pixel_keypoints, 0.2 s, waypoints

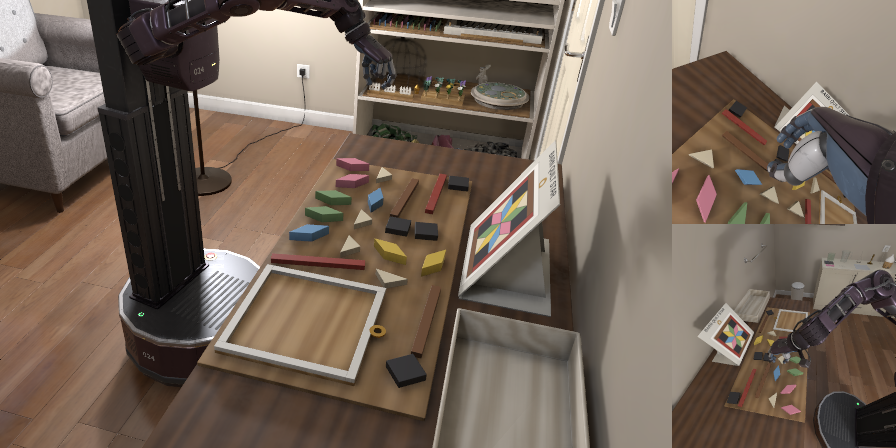R 102 -353 1507, -5 84 53, 94 22 -27, 28, tips 13 21 104, 19 61 105, 5 61 104, -8 34 55, -18 33 50. Base. Camera 824, 3 -84 -54

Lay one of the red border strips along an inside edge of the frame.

R547249520532316520554320518t500493501i500504501m500503501r499500501l500500501
